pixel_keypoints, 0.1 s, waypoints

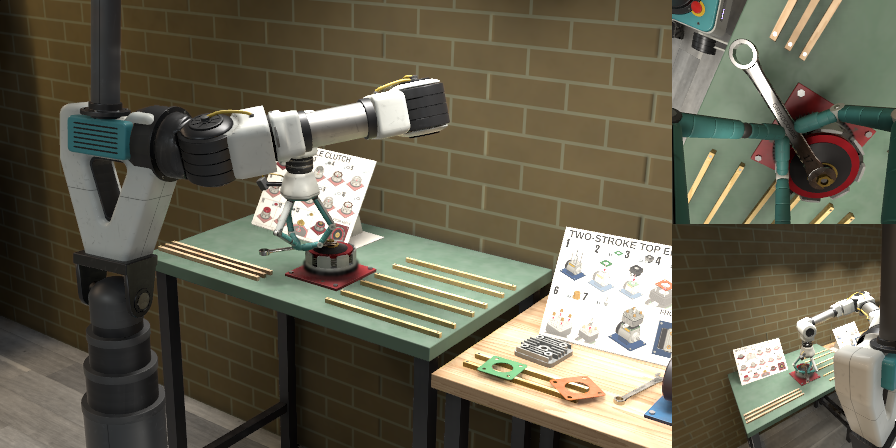R -77 76 2170, 0 94 34, 60 -27 75, 8, tips 0 -6 167, 16 9 168, -6 2 168. Camera 827, -1 -95 -32

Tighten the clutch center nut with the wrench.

R463472501461550502467547500t500503498i495498498m505499497
